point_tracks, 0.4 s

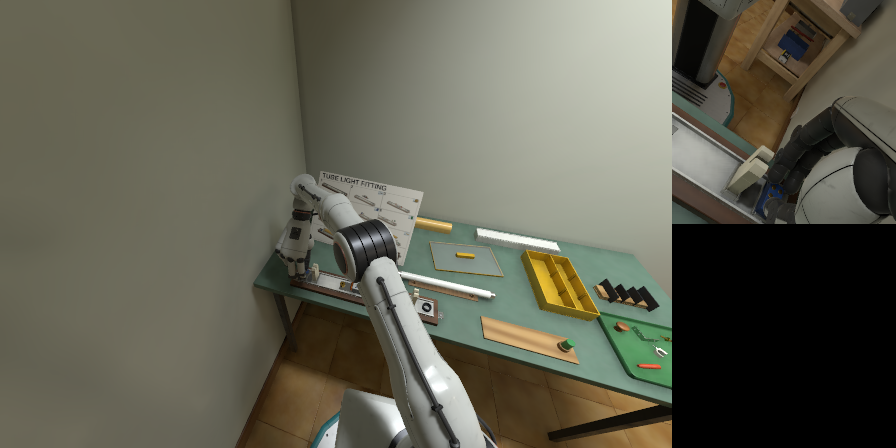R -117 166 853, 1 75 66, -28 64 -72, 15, tips 22 51 174, 33 87 177, 9 87 176, -14 60 81, -31 59 73. Base. Camera 751, 0 -75 -67
0: (299.4, 246.0, 0.773)
1: (304.8, 264.7, 0.866)
2: (301.2, 272.1, 0.841)
3: (0.022, 0.051, 0.174)
4: (0.033, 0.087, 0.177)
5: (0.009, 0.087, 0.176)
6: (-0.014, 0.060, 0.081)
7: (-0.031, 0.059, 0.073)
base: (0.000, 0.000, 0.000)

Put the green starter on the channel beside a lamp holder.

0: (297.8, 234.8, 0.739)
1: (304.2, 254.4, 0.835)
2: (299.3, 264.1, 0.803)
3: (0.021, 0.043, 0.177)
4: (0.034, 0.089, 0.178)
5: (0.009, 0.089, 0.178)
6: (-0.014, 0.058, 0.089)
7: (-0.030, 0.056, 0.080)
